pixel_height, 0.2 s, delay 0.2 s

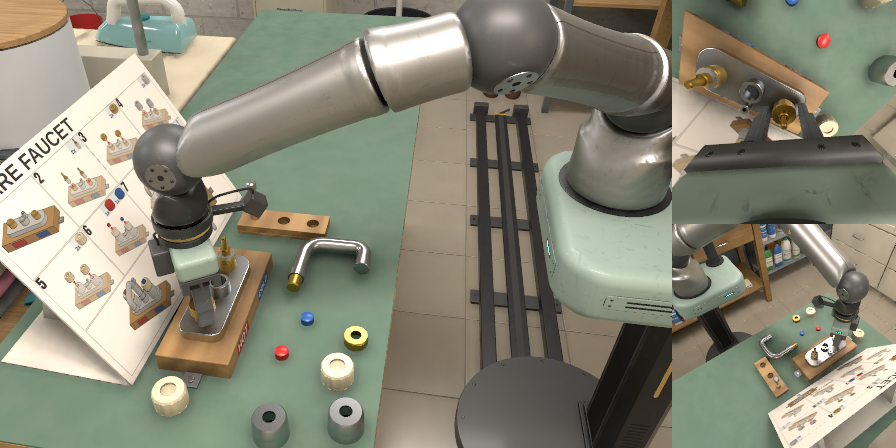R -183 571 551, 0 100 0, 39 0 -92, 40. Camera 644, -1 62 78, 100 1 0

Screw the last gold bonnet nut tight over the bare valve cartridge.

R200278116500486500500
